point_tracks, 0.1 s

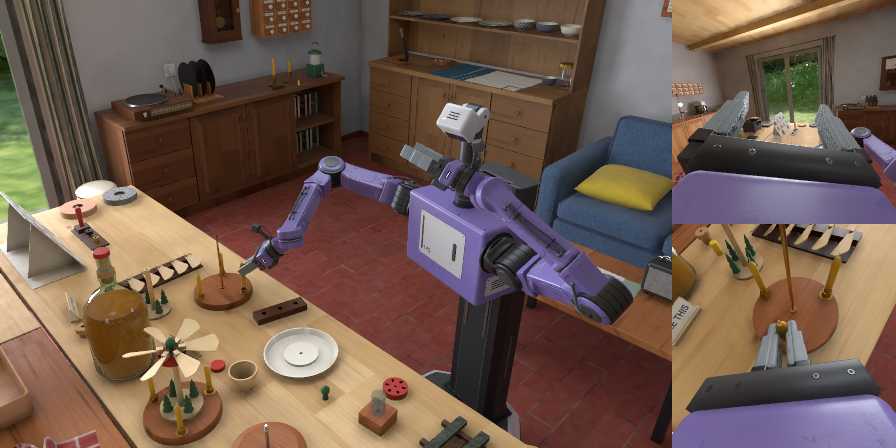R -302 150 1858, -76 52 38, 12 -46 88, 13. L 185 -175 1358, -82 -51 25, 39 -18 90, 94. Base. Camera 1852, -1 -88 -47
0: (269.2, 250.3, 1.812)
1: (241.5, 271.4, 1.843)
2: (244.2, 266.0, 1.872)
10: (455.9, 174.4, 1.328)
11: (418.2, 148.5, 1.410)
12: (405.5, 151.4, 1.307)
base: (0.000, 0.000, 0.000)

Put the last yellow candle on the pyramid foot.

0: (269.5, 253.4, 1.818)
1: (242.0, 274.0, 1.851)
2: (244.3, 269.3, 1.876)
10: (456.0, 174.4, 1.328)
11: (418.3, 148.5, 1.410)
12: (405.5, 151.4, 1.307)
